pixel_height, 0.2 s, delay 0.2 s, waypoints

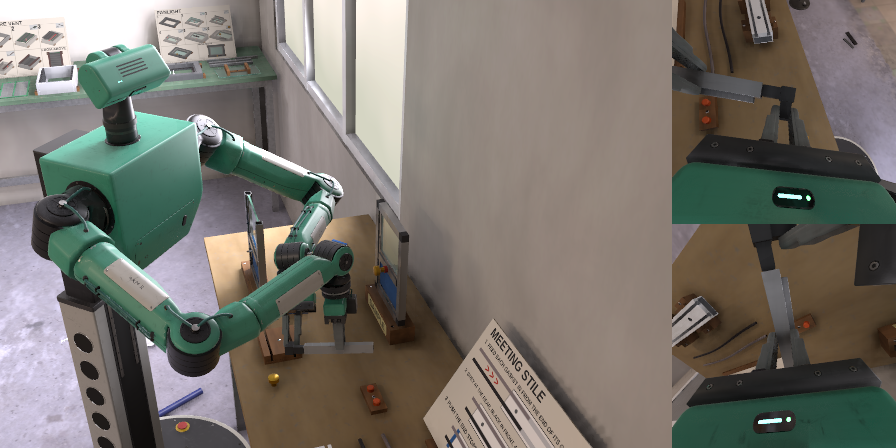R 0 1073 1323, 7 98 -18, 10 17 98, 19. L -115 1104 1359, 0 69 -73, -99 9 8, 14. Base. Camera 1253, 0 50 87, 100 1 0

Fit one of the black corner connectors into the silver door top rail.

R339340181501501500481 L293341149501500499486 B500500500
